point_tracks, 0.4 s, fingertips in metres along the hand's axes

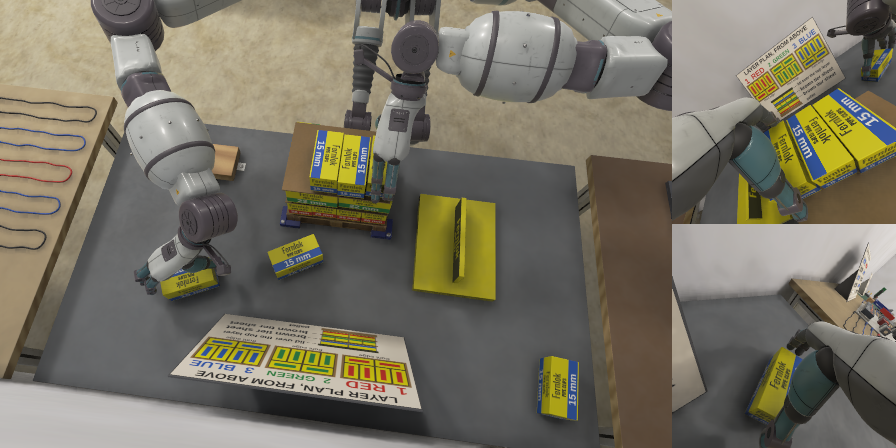R -346 121 1007, -1 37 93, -95 29 -13, 119, tips 22 -23 146, 30 139 148, 6 139 149. L 101 -123 927, -1 39 92, 14 -91 38, 119, tips 21 18 150, 30 -132 153, 6 -120 155. Camera 1037, 1 -38 -93
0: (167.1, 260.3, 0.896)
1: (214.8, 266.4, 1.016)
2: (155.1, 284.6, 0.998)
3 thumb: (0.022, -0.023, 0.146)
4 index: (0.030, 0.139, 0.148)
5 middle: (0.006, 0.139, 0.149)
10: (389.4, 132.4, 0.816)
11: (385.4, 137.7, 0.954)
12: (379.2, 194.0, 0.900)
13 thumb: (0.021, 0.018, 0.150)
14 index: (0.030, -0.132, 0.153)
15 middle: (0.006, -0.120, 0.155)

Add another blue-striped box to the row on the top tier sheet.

0: (169.5, 262.1, 0.908)
1: (216.3, 268.1, 1.028)
2: (157.3, 286.1, 1.011)
10: (388.5, 133.3, 0.822)
11: (384.0, 140.8, 0.958)
12: (378.4, 192.5, 0.908)
13 thumb: (0.023, -0.018, 0.157)
14 index: (0.029, -0.110, 0.159)
15 middle: (0.006, -0.111, 0.156)
